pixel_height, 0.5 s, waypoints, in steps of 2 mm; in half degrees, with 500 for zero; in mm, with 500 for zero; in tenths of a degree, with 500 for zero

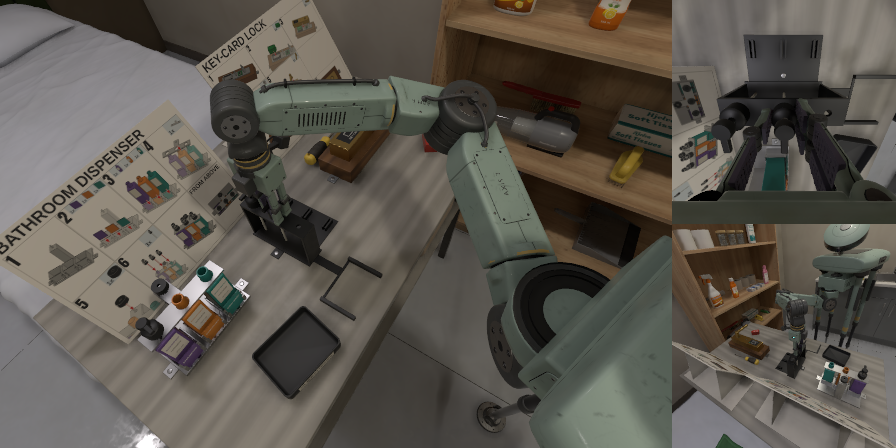R -180 591 436, 1 100 0, 84 0 -55, 29. Base. Camera 1509, -7 83 55, 100 9 0

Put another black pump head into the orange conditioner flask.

R253173517500493500494 B500500500
